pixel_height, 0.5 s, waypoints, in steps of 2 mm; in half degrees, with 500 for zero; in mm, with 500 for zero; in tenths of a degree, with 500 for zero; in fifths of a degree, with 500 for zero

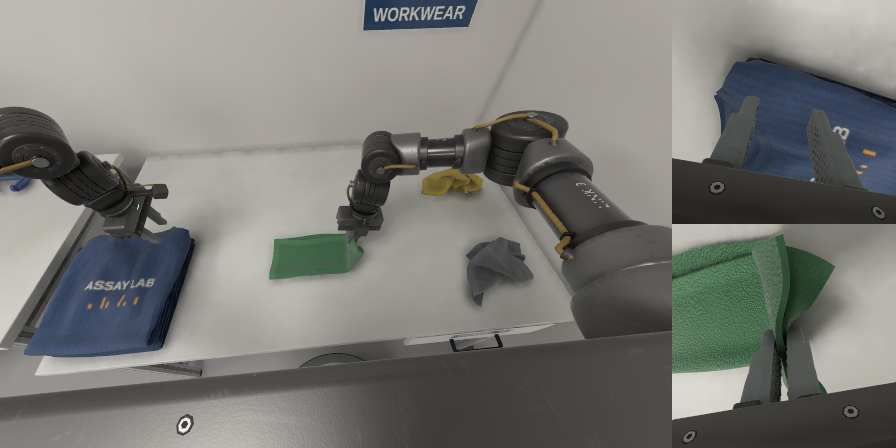R 47 605 372, -14 99 -2, 99 14 9, 7. L -443 510 337, -1 99 14, 9 14 -99, 40. Base. Head -5 55. Camera 1451, 0 82 57, 100 0 0

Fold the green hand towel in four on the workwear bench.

R333231443501500489499 L157229471 B500500500 E501500
